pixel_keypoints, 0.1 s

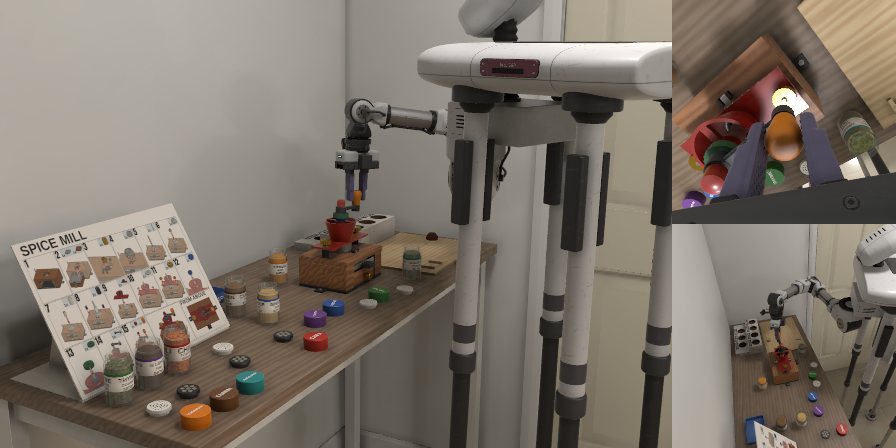R 53 -74 2087, -3 98 19, 83 -8 56, 27. Base. Camera 620, 0 -97 -23

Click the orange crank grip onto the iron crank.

R521396501516463505522462498 B500500500
